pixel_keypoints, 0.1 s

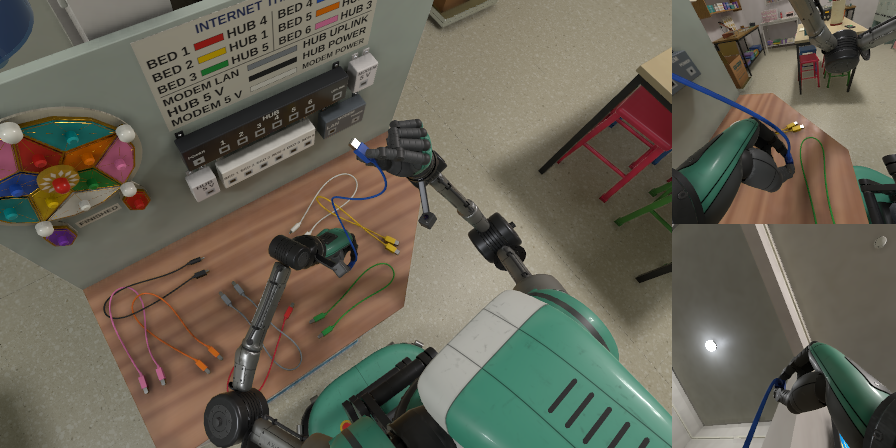R 50 -100 631, -87 2 -48, 48 -15 -87, 1, tips 14 36 124, 16 58 126, 7 45 63, -11 43 56, -22 42 51. L 32 92 1010, 28 58 76, -52 76 -39, 2, tips 15 -35 124, 16 -60 125, 7 -44 65, -10 -41 57, -22 -41 52. Base. Camera 1099, 9 -39 -92

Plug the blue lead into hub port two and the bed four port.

R587426565523418580528413588t503517494i503484494m500500500r500500500l501499500 L496509443501550463505542459t503473488i505527487m500499498r500500500l500500500 B500500500
